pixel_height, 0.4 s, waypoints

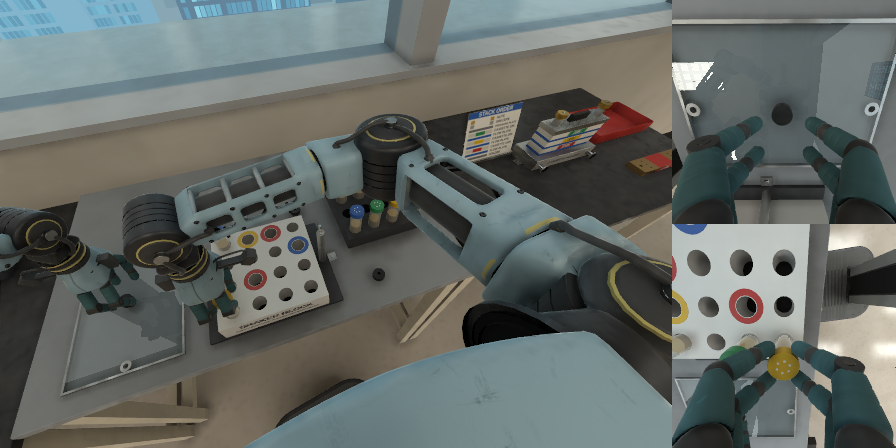R -210 481 181, 0 100 0, 34 0 -94, 15, tips 19 -16 130, 19 15 130, -19 15 130, -19 -16 130. L -452 543 223, 0 100 0, -32 0 95, 43, tips 19 29 131, 19 -30 131, -19 -30 131, -19 30 131. Base. Camera 610, 0 81 59, 100 0 0

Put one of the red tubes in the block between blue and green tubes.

R243270167500500500518t499491501i500510501m500510501r500491501 L121289068500500500501t500500500i500500500m500500500r500500500 B500500500
